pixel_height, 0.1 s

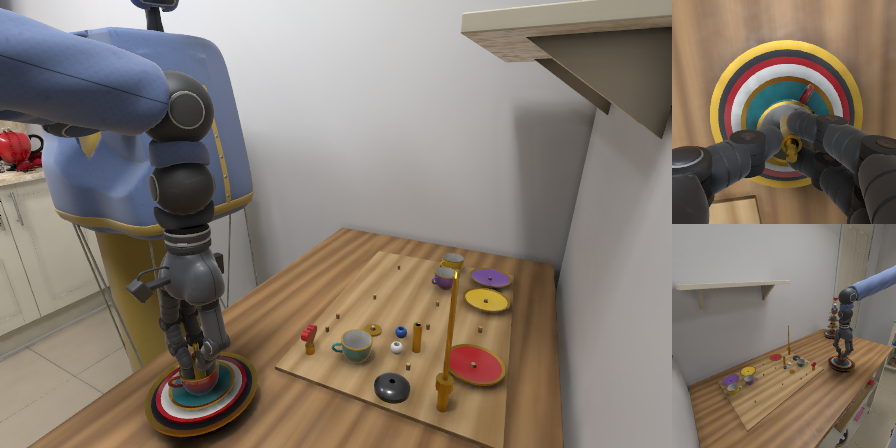R -215 377 452, -5 100 -4, -79 -2 62, 2, tips 0 -12 176, 15 11 178, -15 13 178. Base. Camera 475, 0 35 94, 100 1 0

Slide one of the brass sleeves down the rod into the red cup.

R198353099500500500499t500501500i500499500m500499500 B500500500
